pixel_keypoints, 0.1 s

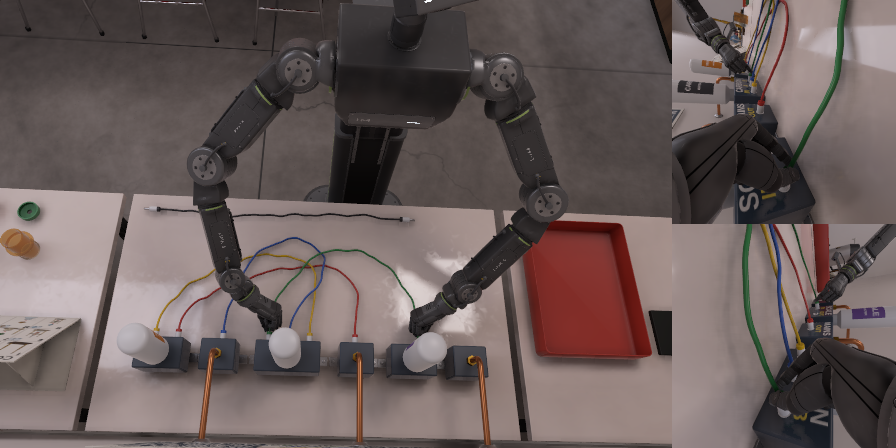R -181 285 1330, -5 87 48, 100 3 5, 0, tips 12 30 105, 14 46 105, 5 37 62, -8 34 54, -18 33 49. L 231 305 1347, -5 87 49, 100 3 5, 0, tips 13 -29 105, 14 -46 106, 5 -37 61, -8 -34 55, -18 -33 49. Base. Camera 1381, 6 -39 -92

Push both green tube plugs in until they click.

R433600497429652497439652498t500503499i500499500m500500499r500500501l500500500 L587609499585660499578659499t501498500i500502500m500500500r500500500l500500500 B500500500
